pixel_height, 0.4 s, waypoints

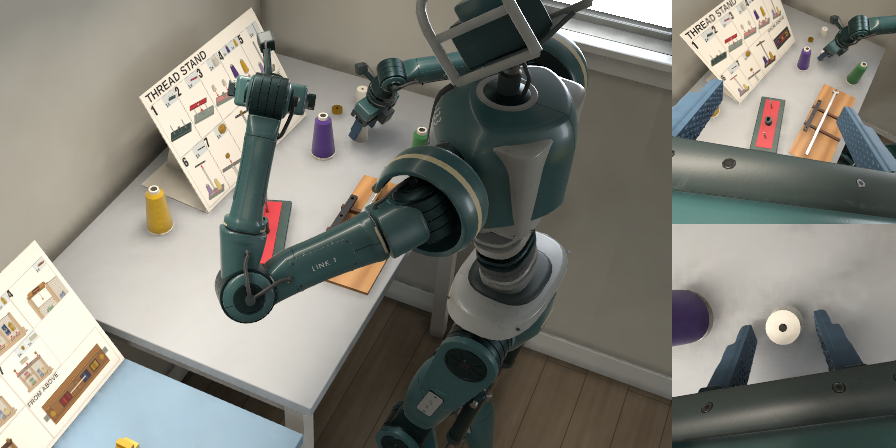R 76 1370 1775, -28 92 26, 66 -1 75, 56. L -99 918 1281, -3 57 82, 99 14 -6, 110. Base. Camera 1404, 1 69 72, 100 -1 0

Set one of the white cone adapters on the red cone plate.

R362129027 L272094486 B500500500
